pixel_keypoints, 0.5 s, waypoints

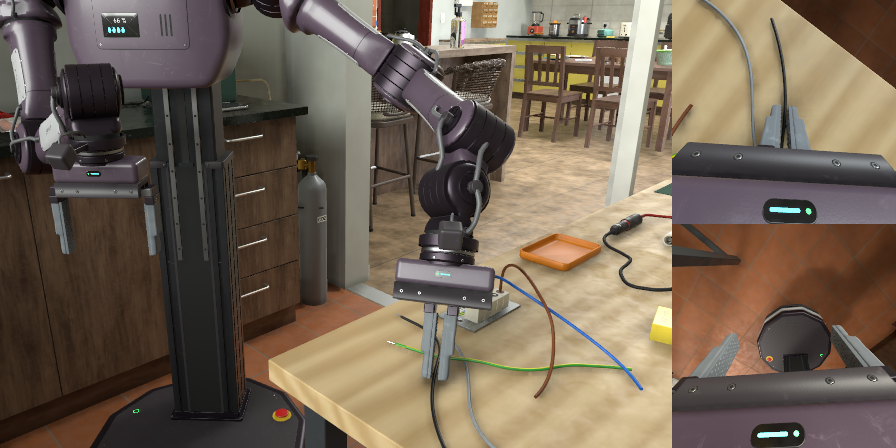R -310 28 843, 0 94 33, -100 -1 4, 110. L 115 166 701, -13 98 -13, -96 -9 26, 7. Camera 1222, 0 -94 -33

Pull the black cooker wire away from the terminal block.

R265402500322530500230528500 L609553497589706496607710498
